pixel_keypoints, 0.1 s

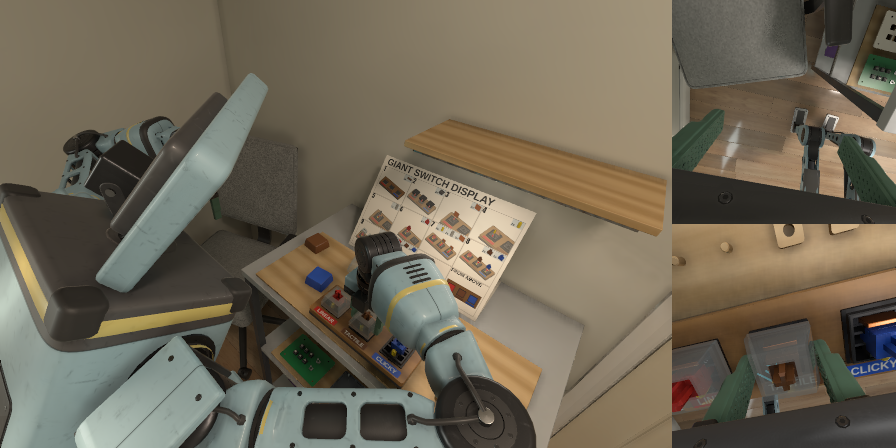R 69 219 709, -4 80 60, 74 43 -52, 56. L -386 -52 929, -5 80 60, 74 43 -52, 110. Base. Camera 658, 5 -80 -60

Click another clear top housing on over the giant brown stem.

R534593508518633503541658512 L361418500 B500500500
